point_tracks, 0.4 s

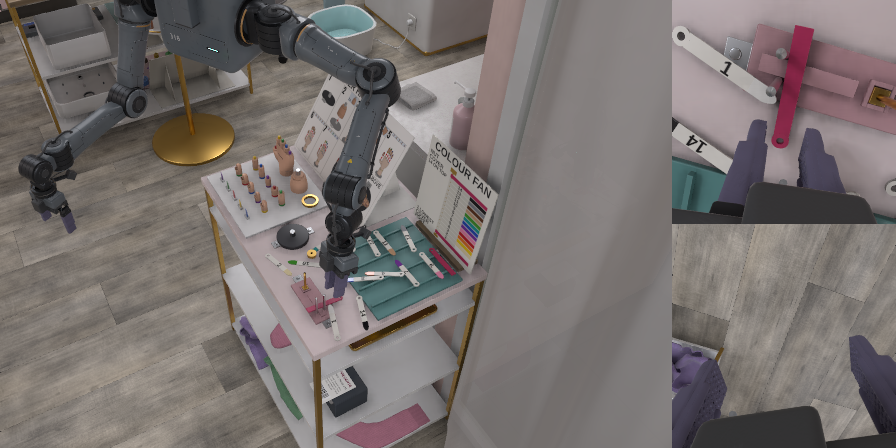R -835 -7 1971, 0 70 71, -86 -36 36, 94. L -3 158 1621, -10 80 58, -57 -53 63, 27. Base. Camera 2097, 0 -70 -71
0: (45.0, 191.5, 1.886)
1: (71.3, 227.6, 1.951)
2: (44.4, 214.1, 1.992)
10: (338.9, 249.0, 1.551)
11: (328.4, 281.3, 1.636)
12: (339.1, 292.4, 1.606)
base: (0.000, 0.000, 0.000)

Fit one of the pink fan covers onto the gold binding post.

0: (44.9, 191.5, 1.886)
1: (71.2, 227.6, 1.951)
2: (44.3, 214.1, 1.991)
10: (339.4, 251.0, 1.554)
11: (328.5, 282.8, 1.640)
12: (339.1, 294.1, 1.611)
